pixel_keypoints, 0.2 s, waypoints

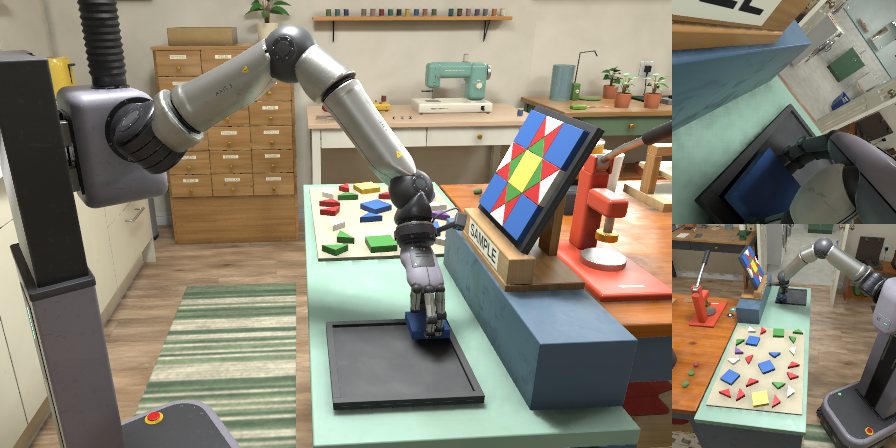R 140 146 828, 0 93 36, 8 36 -93, 53, tips 13 6 105, 20 72 106, 5 72 105, -9 36 47. Base. Camera 1269, 0 -93 -36

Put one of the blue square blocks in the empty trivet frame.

R594539503585632494595662511t500512499i499494500m500494499r500500500 B500500500
